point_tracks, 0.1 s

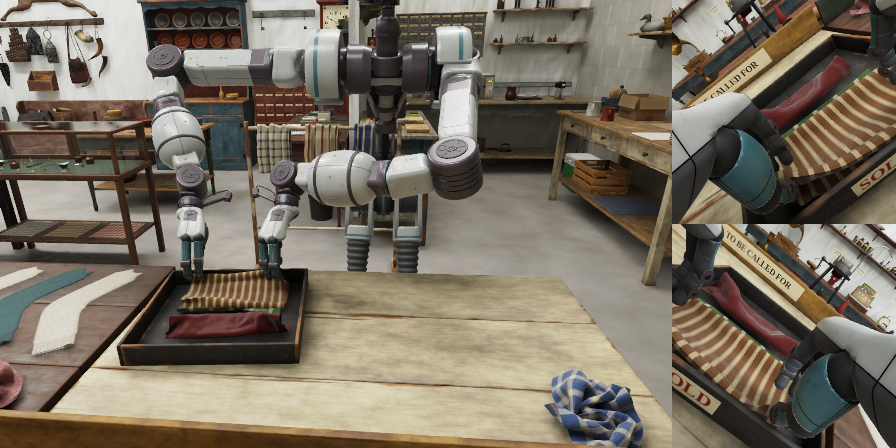R -366 123 1181, 1 99 15, 13 15 -98, 19, tips 21 38 153, 30 78 154, 6 78 154. L -161 121 1169, 2 97 26, 15 -26 95, 19, tips 21 -38 153, 30 -78 154, 6 -77 154. Base. Camera 1402, -2 -93 -36
0: (193.5, 224.7, 1.163)
1: (197.3, 268.0, 1.200)
2: (194.6, 271.7, 1.162)
3: (0.021, 0.038, 0.153)
4: (0.030, 0.078, 0.154)
5: (0.006, 0.078, 0.154)
10: (270.7, 225.2, 1.139)
11: (275.4, 267.0, 1.188)
12: (271.1, 272.3, 1.151)
13: (0.021, -0.038, 0.153)
14: (0.030, -0.078, 0.154)
15: (0.006, -0.077, 0.154)
base: (0.000, 0.000, 0.000)

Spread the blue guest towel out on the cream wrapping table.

0: (193.8, 224.8, 1.163)
1: (197.6, 268.1, 1.200)
2: (195.0, 271.7, 1.162)
5: (0.006, 0.077, 0.154)
10: (270.7, 225.2, 1.139)
11: (275.4, 267.0, 1.188)
12: (271.2, 272.3, 1.151)
15: (0.006, -0.078, 0.155)
